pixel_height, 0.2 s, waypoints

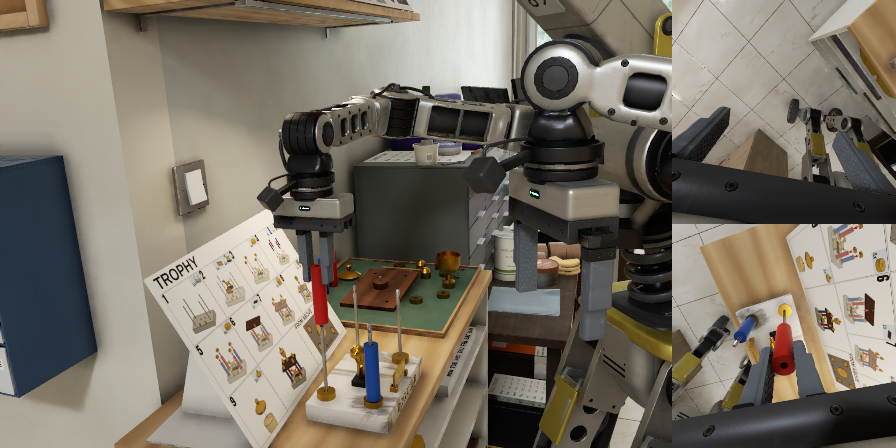R -46 299 858, 0 100 0, -89 0 45, 21. L 196 230 542, 0 100 0, -18 0 98, 110. Base. Camera 535, -2 25 97, 100 6 0

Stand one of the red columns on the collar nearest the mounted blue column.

R317279225500500500492 L555299305 B500500500
